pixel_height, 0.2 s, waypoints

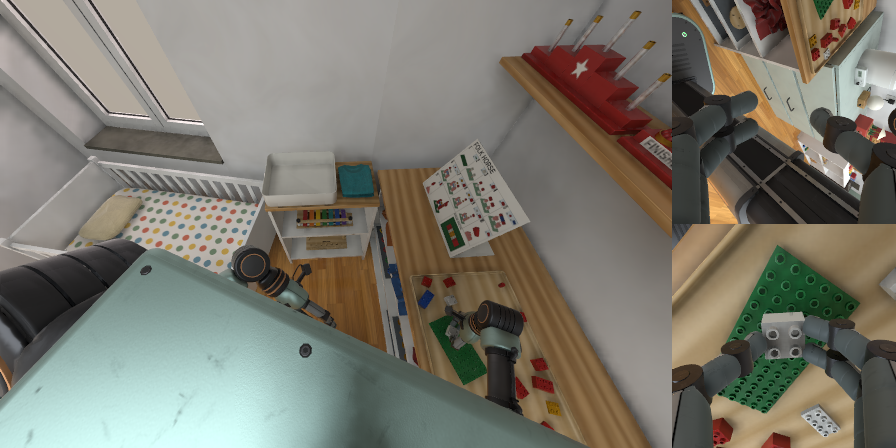R 386 802 97, 0 100 0, 56 0 83, 25, tips 0 -21 145, 12 21 146, -12 21 146. L -31 596 97, 63 68 -37, 62 -73 -30, 39, tips 0 29 146, 12 -28 147, -12 -28 147. Base. Camera 868, 0 84 54, 100 0 0

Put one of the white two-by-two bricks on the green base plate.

R465347066500536500485t500524489i500479492m500479492 L323320272500500500499t500500500i500500499m500500499 B500500500
